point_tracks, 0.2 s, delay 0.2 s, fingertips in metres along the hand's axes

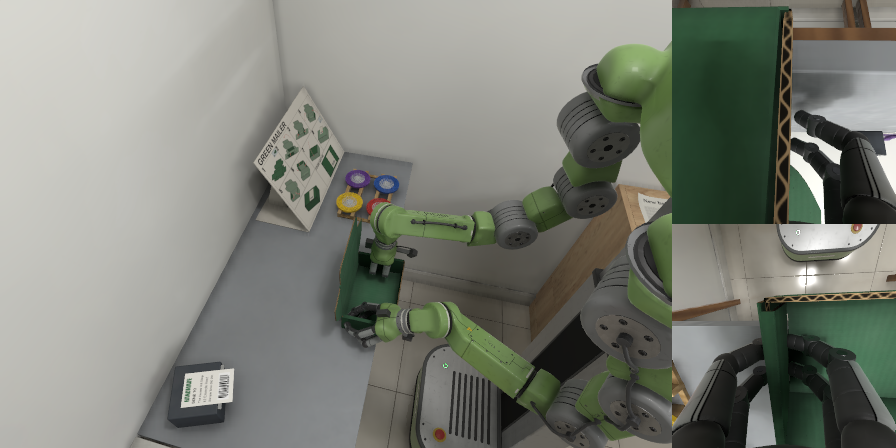R 135 129 1198, 1 55 83, -26 81 -53, 2, tips 19 -10 146, 18 8 143, -18 9 144, -18 -9 146. L 47 266 1060, -77 19 61, -29 74 -60, 21, tips 18 18 144, 18 -18 144, -18 -8 146, -18 13 145. Base. Camera 1016, -1 -64 -77
0: (383.4, 245.7, 1.098)
1: (380.4, 262.7, 1.204)
2: (379.0, 268.9, 1.192)
3 thumb: (0.019, -0.010, 0.146)
4 index: (0.018, 0.008, 0.143)
5 middle: (-0.018, 0.009, 0.144)
6 ring: (-0.018, -0.009, 0.146)
10: (391.0, 320.9, 0.987)
11: (350.5, 329.3, 1.048)
12: (354.6, 315.7, 1.073)
13 thumb: (0.018, 0.018, 0.144)
14 index: (0.018, -0.018, 0.144)
15 middle: (-0.018, -0.008, 0.146)
16 ring: (-0.018, 0.013, 0.145)
base: (0.000, 0.000, 0.000)

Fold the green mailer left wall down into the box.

0: (384.0, 248.2, 1.106)
1: (380.9, 265.0, 1.211)
2: (379.6, 270.7, 1.201)
3 thumb: (0.019, 0.021, 0.127)
4 index: (0.018, -0.028, 0.119)
5 middle: (-0.018, -0.027, 0.120)
6 ring: (-0.018, 0.031, 0.116)
10: (392.3, 324.1, 1.003)
11: (350.7, 332.7, 1.056)
12: (354.2, 319.1, 1.082)
13 thumb: (0.018, 0.019, 0.144)
15 middle: (-0.018, 0.001, 0.142)
16 ring: (-0.018, 0.009, 0.143)
